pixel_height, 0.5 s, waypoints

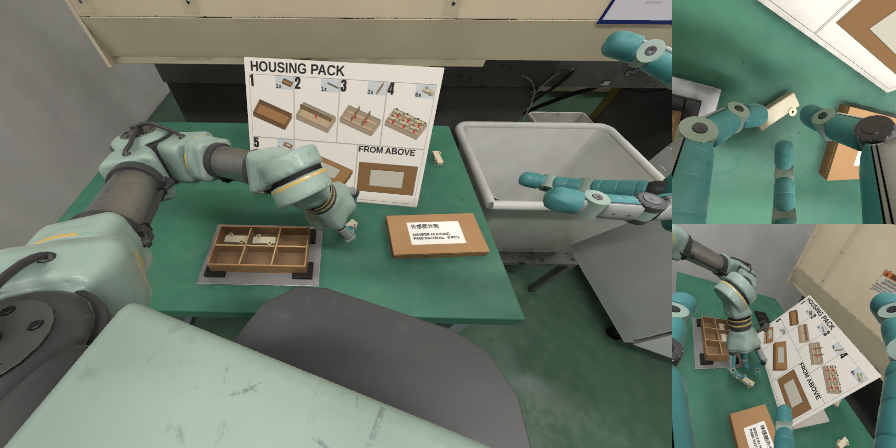R 218 155 204, -86 7 50, 51 4 86, 142, tips 0 -82 147, 71 41 147, -71 41 147. L 18 451 343, 30 88 37, 55 -47 69, 31, tips 0 24 146, 21 -12 147, -20 -11 147. Base. Head 19 53. Camera 503, 0 81 59, 100 0 0

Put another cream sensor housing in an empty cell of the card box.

R566146347 L343225026500500500499t500500500i500500500m501500500
